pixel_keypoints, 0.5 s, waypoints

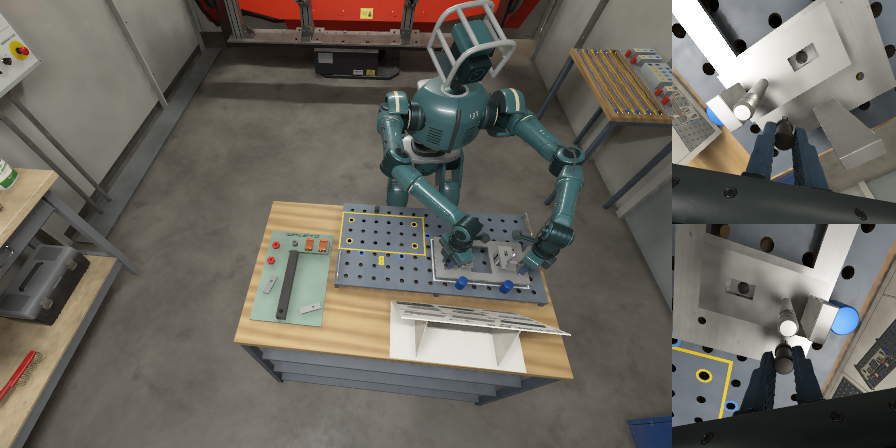R 386 133 1103, 3 57 82, 40 74 -53, 19. L 636 151 1081, 3 57 82, 78 -53 34, 19. Base. Camera 1915, -3 -57 -82

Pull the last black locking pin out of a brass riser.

R605494511595520506599527515 L710502440693532443689537449
